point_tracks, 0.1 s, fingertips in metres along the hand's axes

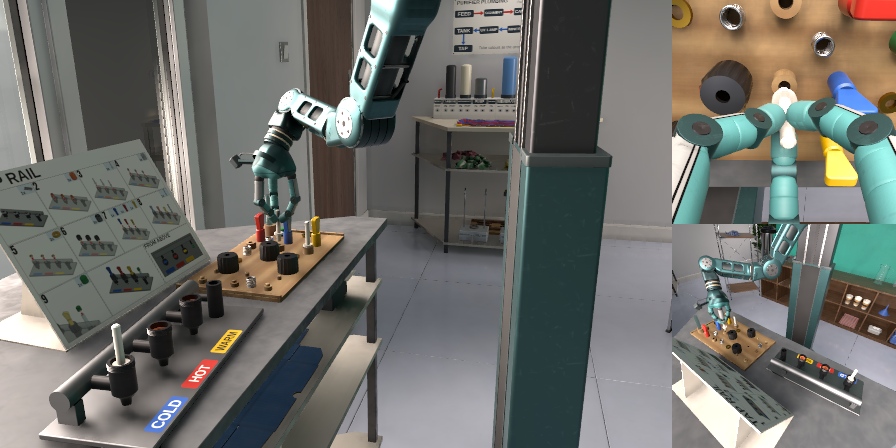R -131 -17 1287, 2 96 29, 74 -21 64, 4, tips 0 -8 151, 9 5 152, -11 6 151. Base. Camera 439, -3 -96 -29
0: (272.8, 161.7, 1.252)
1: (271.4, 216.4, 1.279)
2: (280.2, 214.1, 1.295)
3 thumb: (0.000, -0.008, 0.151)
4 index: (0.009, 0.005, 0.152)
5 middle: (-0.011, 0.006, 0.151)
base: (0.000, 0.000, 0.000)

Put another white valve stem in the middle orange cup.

0: (267.9, 148.7, 1.217)
1: (267.4, 205.0, 1.245)
2: (274.9, 203.2, 1.257)
3 thumb: (0.000, 0.003, 0.145)
4 index: (-0.005, -0.003, 0.142)
5 middle: (0.003, -0.002, 0.143)
